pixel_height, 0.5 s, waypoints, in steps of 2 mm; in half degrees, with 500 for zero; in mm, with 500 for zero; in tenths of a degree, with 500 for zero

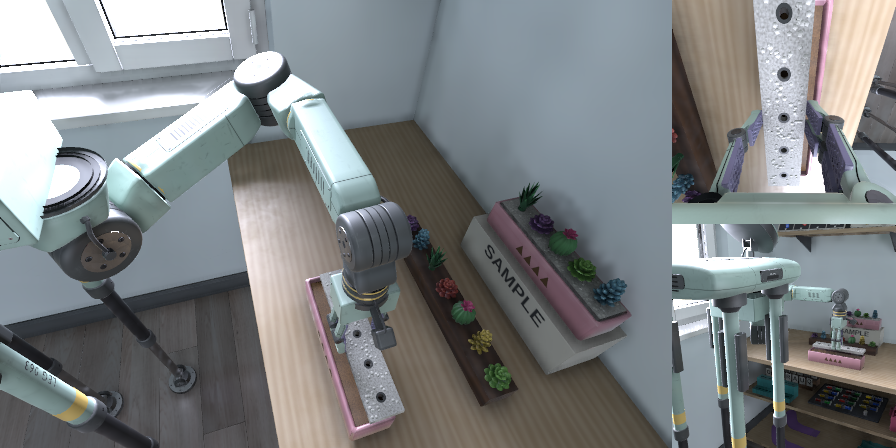R 59 565 261, 2 100 0, -95 2 -30, 54. Base. Camera 1423, 3 75 66, 100 -4 0

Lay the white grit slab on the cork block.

R345332422499499491492 B500500500
